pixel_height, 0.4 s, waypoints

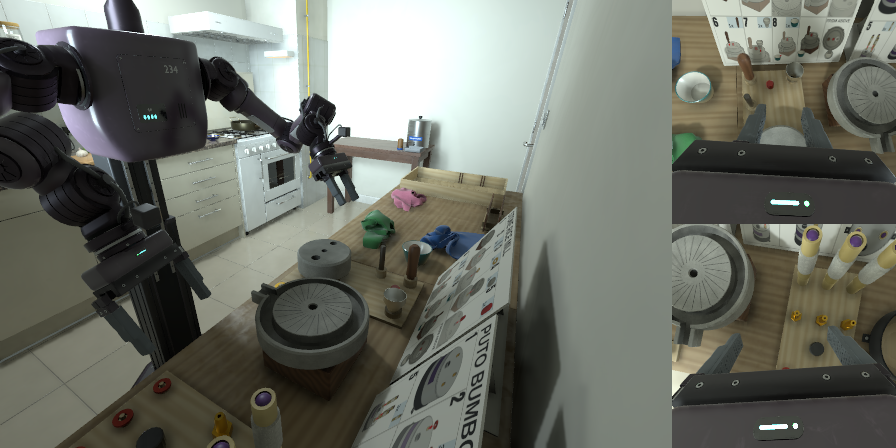R -236 320 361, 48 87 -13, -26 0 -97, 110. L 34 273 758, 48 76 -44, -63 -4 -77, 45. Base. Camera 537, 0 42 91, 100 -1 0

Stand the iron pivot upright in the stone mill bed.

R176314218500500500500 L376237131521470523500 B500500500
